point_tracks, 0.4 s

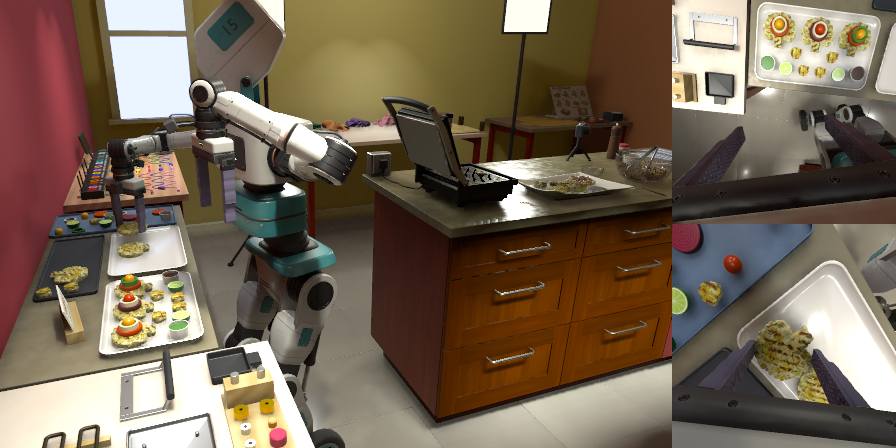R -678 8 1716, 0 94 34, 90 15 -41, 90. L -270 -35 1181, 0 94 34, -57 -28 77, 128. Base. Camera 648, 0 -94 -34
0: (125.0, 190.4, 1.675)
1: (117.9, 222.7, 1.739)
2: (142.3, 227.9, 1.694)
10: (212.1, 155.9, 1.140)
11: (204.1, 199.8, 1.238)
12: (229.8, 216.6, 1.124)
base: (0.000, 0.000, 0.000)

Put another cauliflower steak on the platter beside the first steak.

0: (125.4, 195.2, 1.679)
1: (118.4, 227.3, 1.743)
2: (142.6, 232.5, 1.699)
10: (212.1, 155.9, 1.140)
11: (204.1, 199.8, 1.238)
12: (229.8, 216.7, 1.124)
